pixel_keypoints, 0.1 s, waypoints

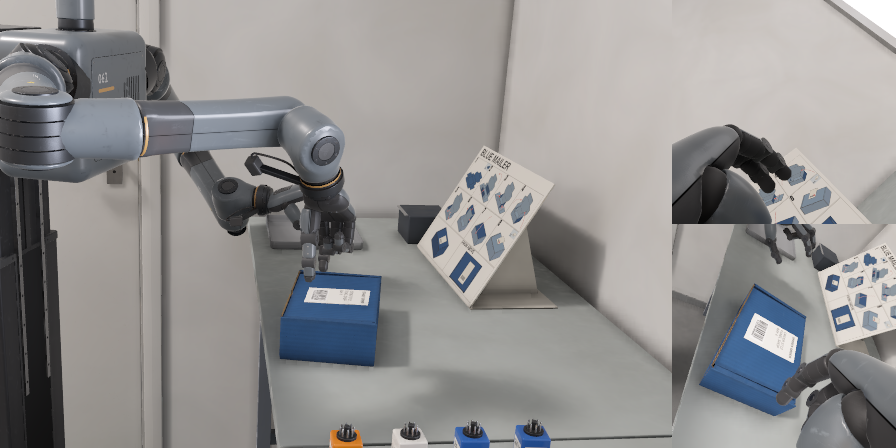R -24 65 1236, -6 99 12, 34 -9 94, 46, tips 17 4 124, 27 89 125, 6 44 75, -13 40 67. L -11 -3 1683, 77 63 8, -62 72 33, 70, tips 16 -3 124, 27 -90 125, 6 -90 125, -13 -40 66. Base. Camera 600, 5 -96 -27

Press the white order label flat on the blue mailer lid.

R489448475476574474490565472t500500500i500500500m500500500r500500500 L449441500481517500506474501t500500500i500500500m500500500r500500500 B500500501
